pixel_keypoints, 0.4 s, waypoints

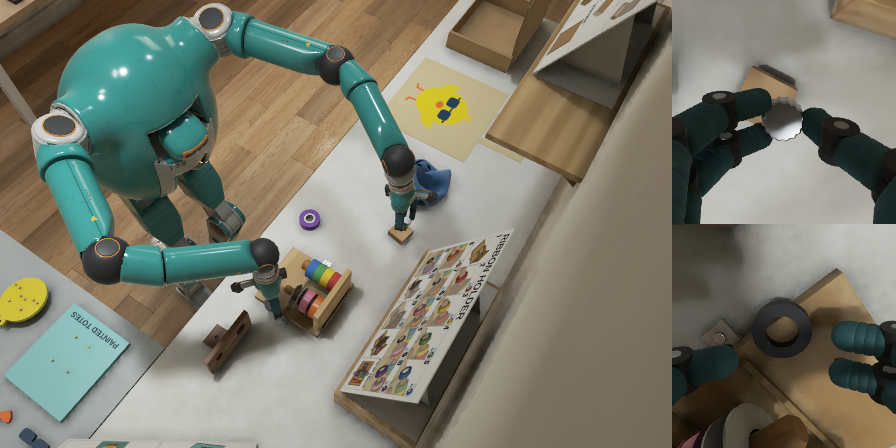R -161 186 1339, -3 51 86, -37 -80 47, 48, tips 0 -33 130, 12 32 131, -12 32 131. L 180 -10 1391, 18 55 81, -33 81 -48, 15, tips 0 18 145, 12 -15 145, -12 -14 145. Base. Camera 1298, 2 -51 -86

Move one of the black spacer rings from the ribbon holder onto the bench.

R432587522441637519431598521t500500500i500500500m500500500 L565451499567497502569488497t500487495i500510496m500509497 B500500500
